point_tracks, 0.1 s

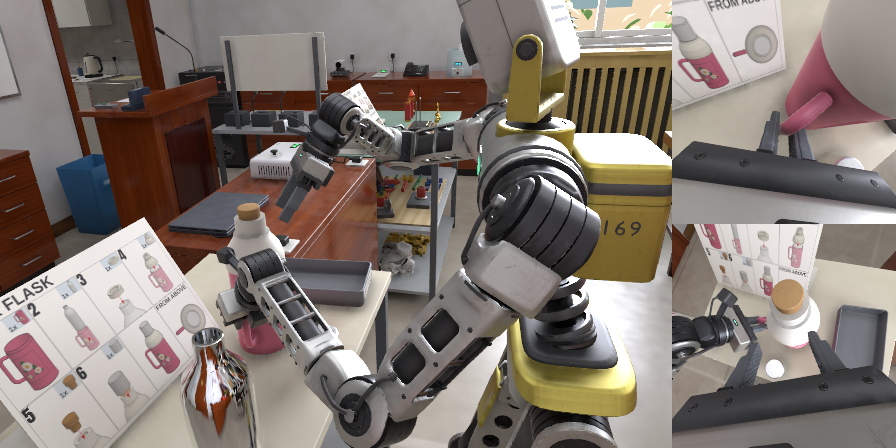R -100 -30 976, -52 82 24, -19 -38 91, 65. L -177 186 975, -28 53 80, 85 -26 47, 14. Base. Camera 1441, -6 -91 -40
0: (314.8, 154.1, 0.947)
1: (285.4, 215.5, 0.937)
2: (281.3, 200.0, 1.014)
10: (252.1, 293.3, 0.879)
11: (251.0, 316.4, 0.983)
12: (234.7, 322.5, 0.967)
base: (0.000, 0.000, 0.000)

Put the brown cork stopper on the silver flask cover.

0: (302.4, 136.9, 0.931)
1: (269.4, 197.9, 0.928)
2: (271.4, 183.0, 1.006)
10: (252.2, 293.1, 0.879)
11: (247.8, 317.5, 0.979)
12: (237.9, 321.2, 0.970)
